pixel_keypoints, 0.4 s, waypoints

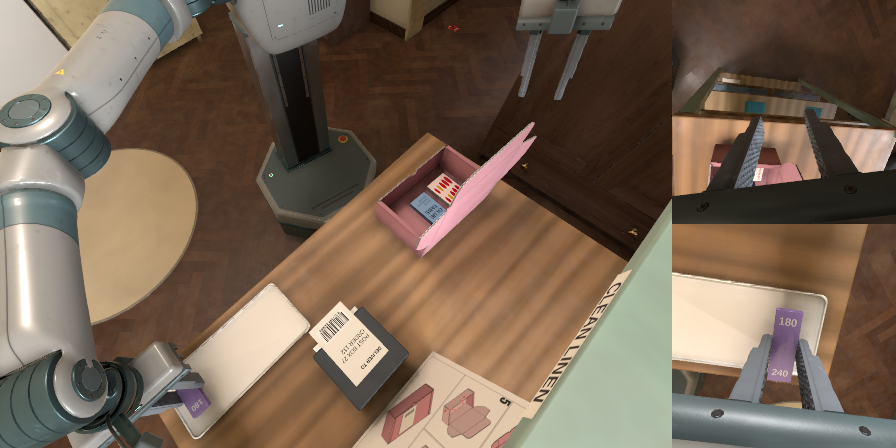R -249 275 520, 6 44 90, -72 64 -27, 29. L 398 -261 607, 23 58 78, 85 27 -45, 50. Base. Camera 633, -6 -44 -89

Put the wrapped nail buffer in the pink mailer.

R333689419385683435362715436 L724198500 B500500500
